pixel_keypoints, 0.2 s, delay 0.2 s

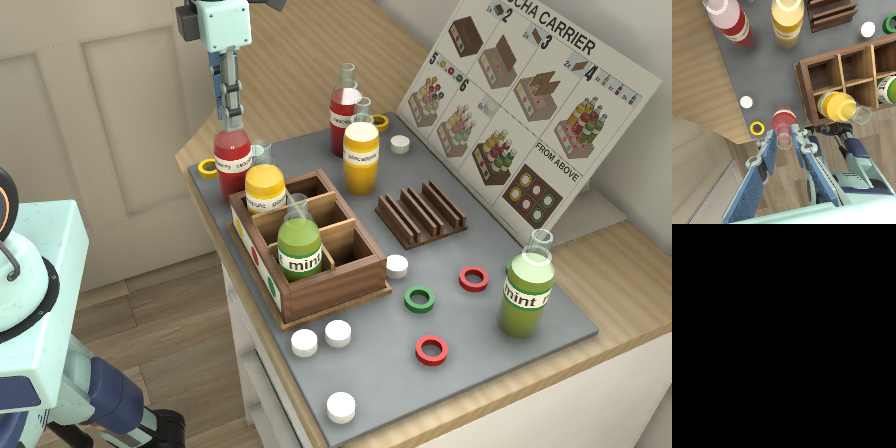R -157 -164 1001, -1 74 68, 43 61 -66, 25. Base. Camera 738, 0 -73 -68

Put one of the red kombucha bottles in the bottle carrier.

R388134432393248434401263442
